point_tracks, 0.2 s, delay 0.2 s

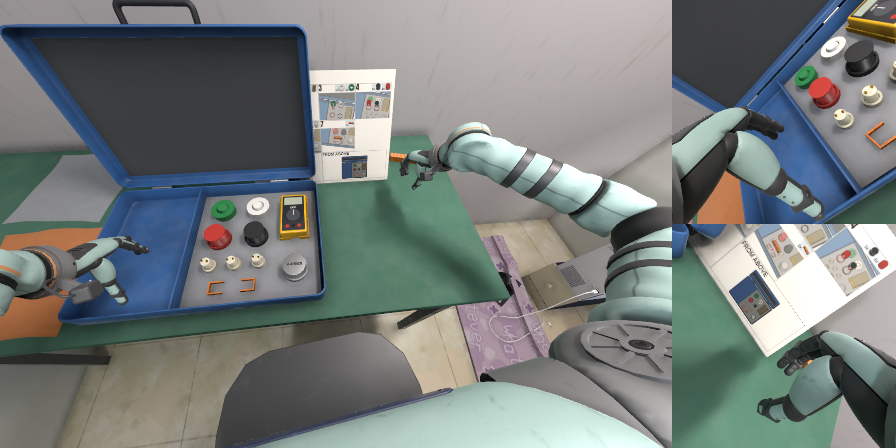R 205 -126 629, -4 54 84, -36 -79 49, 42, tips 12 12 105, 18 66 105, 4 67 105. L -371 89 410, -1 61 79, 19 78 -60, 81, tips 13 10 103, 18 -89 104, 3 -89 105. Base. Head -12 49. Camera 1325, 3 -53 -84
0: (424.4, 142.0, 0.528)
1: (414.2, 185.9, 0.614)
2: (402.8, 170.6, 0.644)
3: (0.012, 0.012, 0.105)
4: (0.018, 0.066, 0.105)
5: (0.004, 0.067, 0.105)
10: (71.3, 234.1, 0.315)
11: (120.8, 299.0, 0.380)
12: (140.7, 248.7, 0.440)
13: (0.013, 0.010, 0.103)
14: (0.018, -0.089, 0.104)
15: (0.003, -0.089, 0.105)
base: (0.000, 0.000, 0.000)
head: (-0.202, 0.851)

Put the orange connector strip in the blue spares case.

0: (430.8, 127.8, 0.562)
1: (418.0, 171.6, 0.647)
2: (411.7, 157.0, 0.679)
5: (0.004, 0.066, 0.105)
10: (71.3, 234.1, 0.315)
11: (120.8, 298.9, 0.380)
12: (140.7, 248.7, 0.440)
